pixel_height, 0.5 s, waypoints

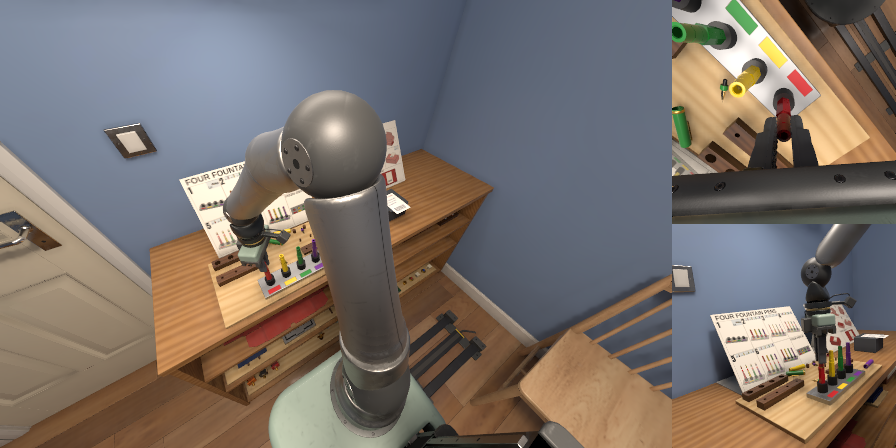R -214 563 379, 0 100 0, -8 0 -100, 13. Base. Camera 689, 0 71 70, 100 0 0

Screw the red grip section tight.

R263264126500486500515 B500500500
